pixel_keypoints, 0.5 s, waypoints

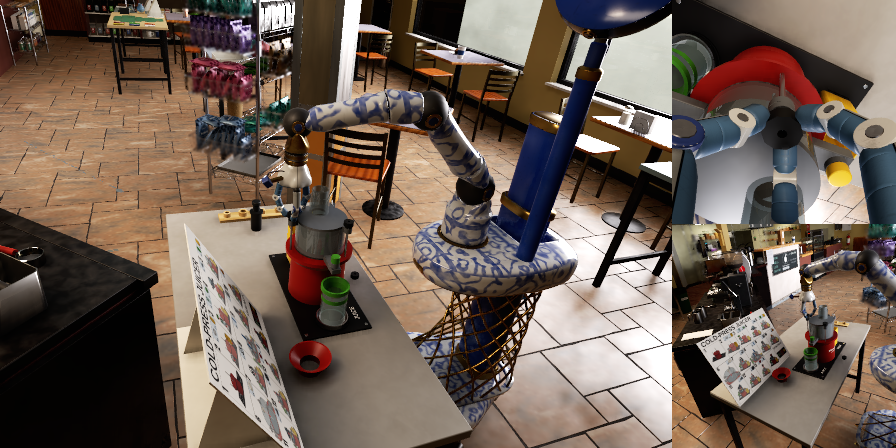R -118 -29 1249, -10 86 49, -24 -50 83, 20, tips 0 -20 146, 15 9 146, -14 9 146. Base. Camera 878, 9 -86 -50

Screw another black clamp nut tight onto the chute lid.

R458423499453486506460482492t500521489i477483484m523484484 B500500500
